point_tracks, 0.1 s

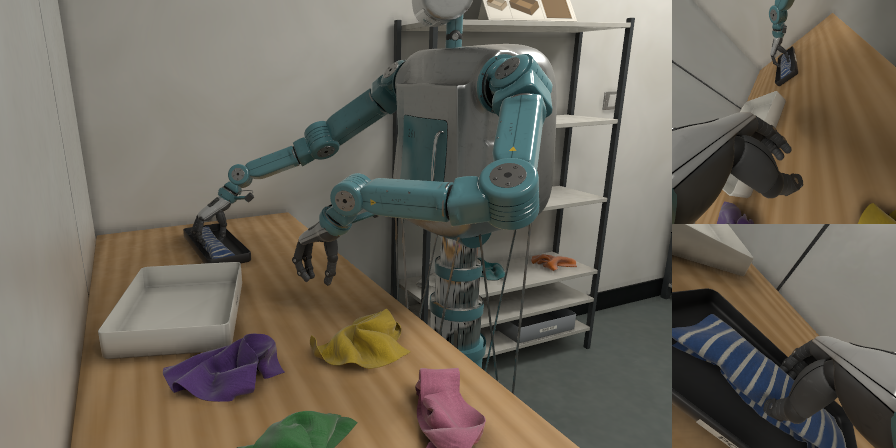R -390 52 1626, -2 96 27, -89 11 -44, 39, tips 15 20 124, 21 75 126, 4 75 125. L -37 111 1103, 2 96 29, 79 16 -59, 33, tips 15 -23 124, 21 -71 126, 4 -71 125. Base. Camera 532, -2 -96 -29
0: (208.7, 202.3, 1.593)
1: (220.0, 238.4, 1.639)
2: (201.1, 240.7, 1.613)
3: (0.015, 0.020, 0.124)
4: (0.021, 0.075, 0.126)
5: (0.004, 0.075, 0.125)
10: (315.6, 221.1, 1.068)
11: (327.2, 277.9, 1.087)
12: (307.9, 272.4, 1.119)
13: (0.015, -0.023, 0.124)
14: (0.021, -0.071, 0.126)
15: (0.004, -0.071, 0.125)
base: (0.000, 0.000, 0.000)

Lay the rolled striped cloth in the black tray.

0: (209.2, 202.5, 1.595)
1: (220.9, 238.5, 1.641)
2: (201.0, 241.0, 1.613)
3: (0.015, 0.018, 0.124)
4: (0.021, 0.076, 0.126)
5: (0.004, 0.076, 0.125)
10: (315.6, 221.0, 1.068)
11: (327.2, 277.9, 1.087)
12: (307.9, 272.3, 1.119)
14: (0.021, -0.071, 0.125)
